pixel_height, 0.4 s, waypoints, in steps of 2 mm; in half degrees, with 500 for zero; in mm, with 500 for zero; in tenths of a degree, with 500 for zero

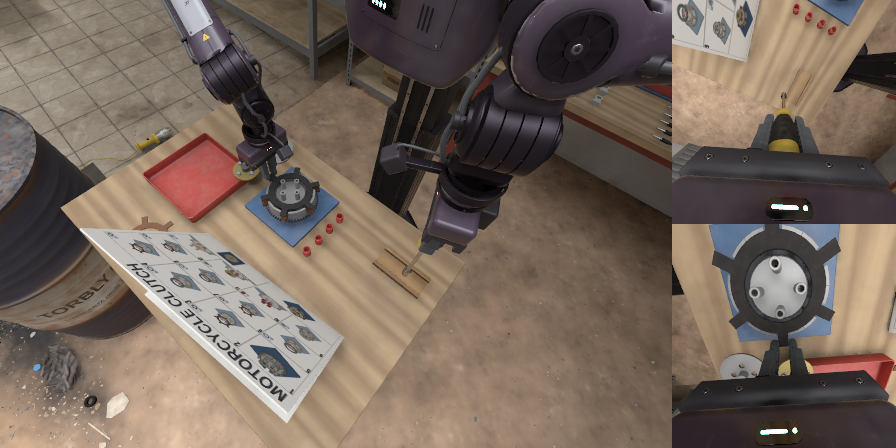R -144 621 480, 0 100 0, -65 0 -76, 13. L 158 397 197, 1 100 0, 35 0 93, 29. Base. Camera 1539, 4 88 47, 100 -4 0

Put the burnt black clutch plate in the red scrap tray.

R266163476500500500487 L430235571500500500471 B500500500
